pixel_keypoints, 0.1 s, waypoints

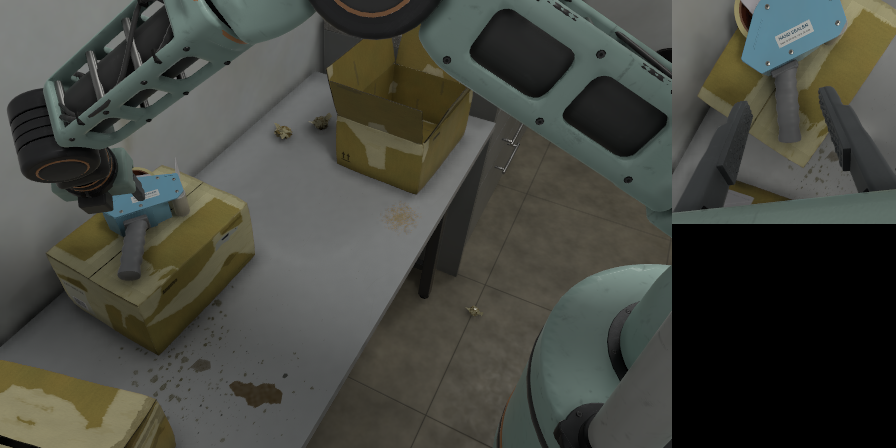R -310 -38 780, -11 22 97, 98 -14 14, 52. Camera 791, 0 -71 -70

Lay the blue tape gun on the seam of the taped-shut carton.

done
